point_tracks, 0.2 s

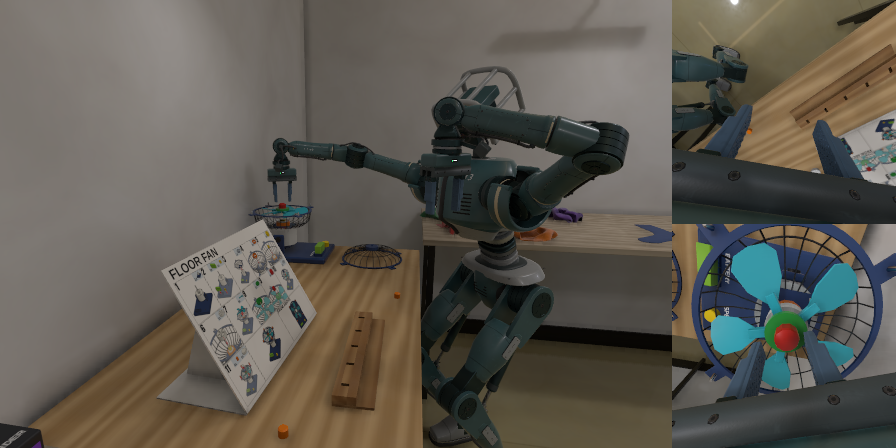R -213 -101 1618, 1 97 24, -97 7 -23, 44. L 244 -38 917, 0 97 24, -87 11 -48, 68. Base. Camera 507, 0 -97 -23
0: (280.6, 167.8, 1.590)
1: (289.8, 197.4, 1.626)
2: (273.9, 198.2, 1.611)
10: (445.8, 152.7, 0.889)
11: (427.6, 208.0, 0.896)
12: (456.2, 204.3, 0.938)
base: (0.000, 0.000, 0.000)

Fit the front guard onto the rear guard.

0: (286.6, 165.1, 1.584)
1: (299.1, 194.5, 1.626)
2: (277.0, 196.3, 1.592)
10: (446.0, 152.7, 0.889)
11: (427.7, 208.0, 0.896)
12: (456.4, 204.4, 0.938)
